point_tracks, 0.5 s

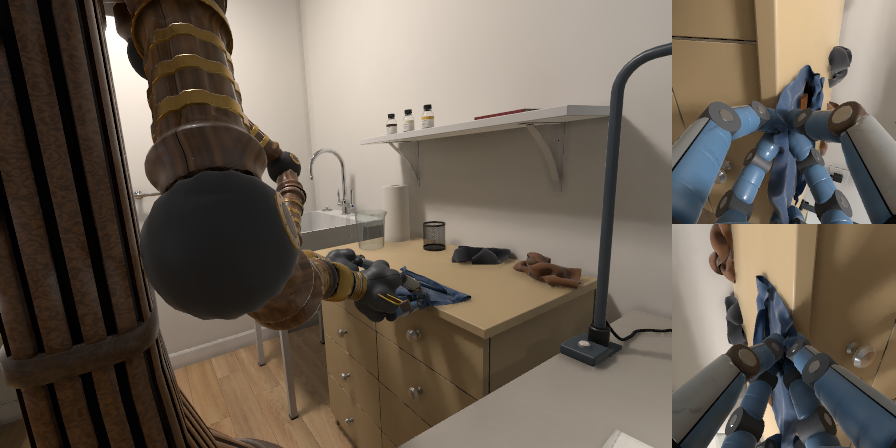R 195 174 798, 82 24 51, -54 59 59, 0, tips 0 -10 183, 13 3 185, 0 9 183, -13 -2 184. L 116 156 937, 83 25 51, -15 -77 62, 8, tips 0 14 177, 14 0 176, 0 -13 176, -13 0 176. Base. Camera 494, -7 -98 -18
0: (379.1, 289.7, 0.737)
1: (420.5, 294.8, 0.793)
2: (414.7, 298.8, 0.804)
3: (0.000, -0.010, 0.183)
4: (0.013, 0.003, 0.185)
5: (0.000, 0.009, 0.183)
6: (-0.013, -0.002, 0.184)
10: (341.3, 271.7, 0.876)
11: (375.6, 274.9, 0.945)
12: (377.9, 283.7, 0.928)
13: (0.000, 0.014, 0.177)
14: (0.014, 0.000, 0.176)
15: (0.000, -0.013, 0.176)
16: (-0.013, 0.000, 0.176)
base: (0.000, 0.000, 0.000)

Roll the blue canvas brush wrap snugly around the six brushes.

0: (380.0, 285.7, 0.737)
1: (421.1, 292.5, 0.793)
2: (415.1, 296.5, 0.804)
3: (0.000, 0.006, 0.174)
4: (-0.012, -0.001, 0.173)
5: (0.000, -0.012, 0.173)
6: (0.010, 0.000, 0.172)
10: (341.9, 268.9, 0.876)
11: (375.9, 273.6, 0.945)
12: (378.0, 281.9, 0.928)
13: (0.000, 0.015, 0.177)
15: (0.000, -0.012, 0.176)
